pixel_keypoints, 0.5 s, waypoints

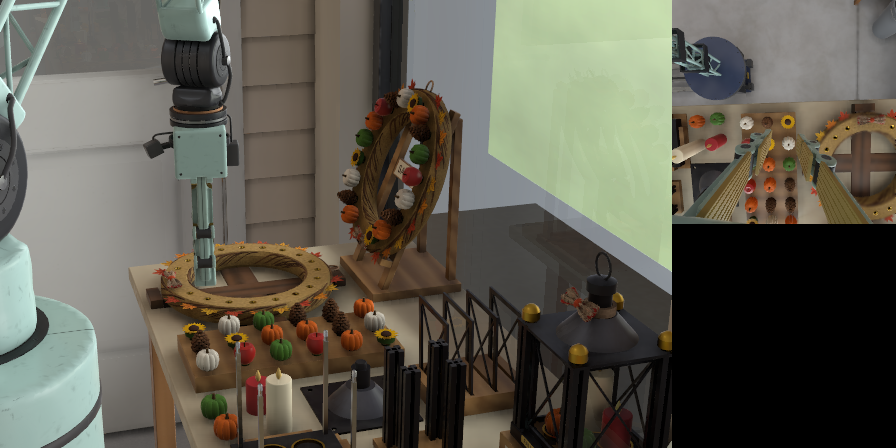R -215 66 1828, 0 94 33, -14 -33 94, 49. Base. Camera 858, 1 -94 -35

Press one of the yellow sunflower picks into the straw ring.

R353509519343621521366599517 B500500500
